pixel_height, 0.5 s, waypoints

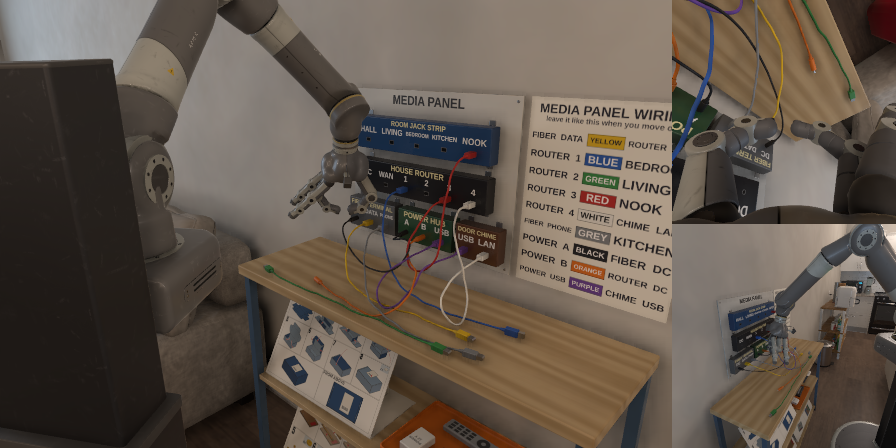R 9 396 1241, -3 96 27, -100 -4 0, 16, tips 0 -21 158, 30 125 157, 0 18 160, -30 125 157. Base. Camera 582, -1 33 95, 100 3 0

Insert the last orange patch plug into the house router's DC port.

R323252092490432497499t500500500i500500500m500500500r500500500
